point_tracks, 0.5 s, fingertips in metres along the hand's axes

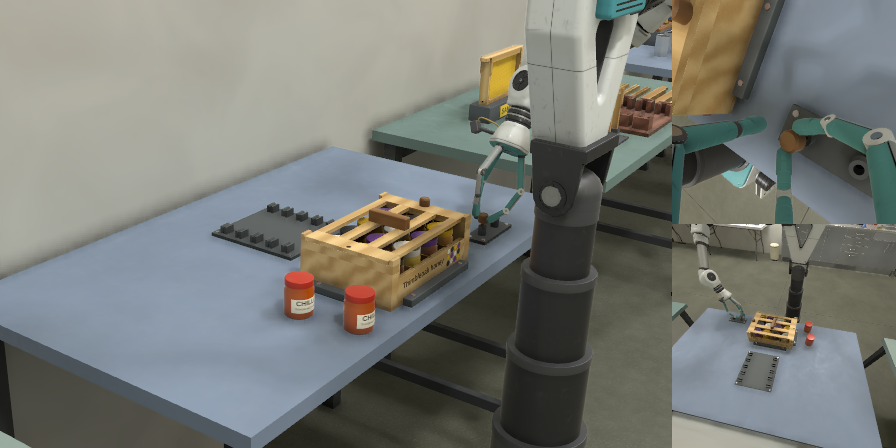R 309 -20 2065, -37 93 -4, 58 26 77, 27, tips 0 -26 200, 15 7 200, -15 9 200. Base. Camera 800, 3 -93 -37
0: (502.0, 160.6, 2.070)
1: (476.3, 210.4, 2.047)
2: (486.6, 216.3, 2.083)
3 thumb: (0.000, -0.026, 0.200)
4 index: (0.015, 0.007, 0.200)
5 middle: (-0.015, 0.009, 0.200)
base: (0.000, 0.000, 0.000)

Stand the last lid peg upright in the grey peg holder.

0: (489.9, 161.2, 2.040)
1: (476.7, 217.3, 2.061)
2: (485.3, 215.5, 2.084)
4 index: (0.004, 0.006, 0.197)
5 middle: (-0.003, 0.007, 0.197)
